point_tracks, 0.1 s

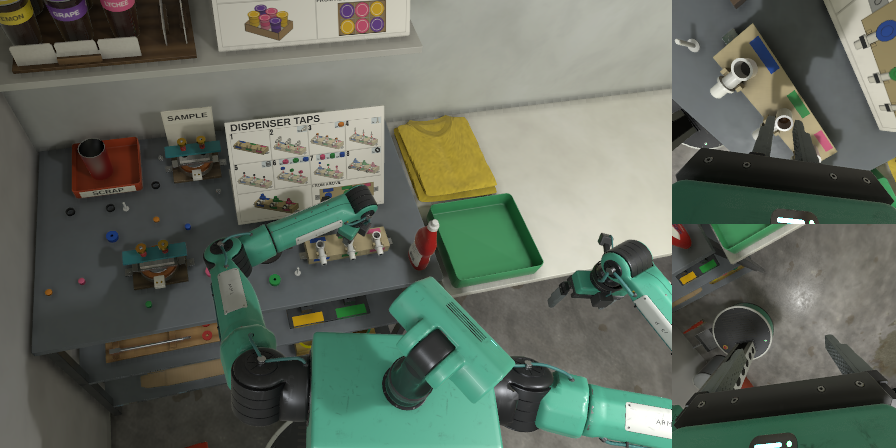R 561 183 1264, -10 52 85, 100 5 9, 110. L 40 37 1597, -12 45 88, 52 -73 44, 25. Base. Camera 1453, 10 -52 -85
0: (602.8, 279.4, 1.163)
1: (549.3, 300.6, 1.259)
2: (602.7, 302.8, 1.270)
10: (354.7, 216.9, 1.491)
11: (352.4, 230.1, 1.607)
12: (344.5, 241.5, 1.587)
base: (0.000, 0.000, 0.000)

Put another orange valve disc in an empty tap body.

0: (602.7, 279.4, 1.162)
1: (549.2, 300.7, 1.259)
2: (602.7, 302.8, 1.270)
10: (345.4, 213.3, 1.484)
11: (343.9, 227.1, 1.600)
12: (335.6, 238.4, 1.579)
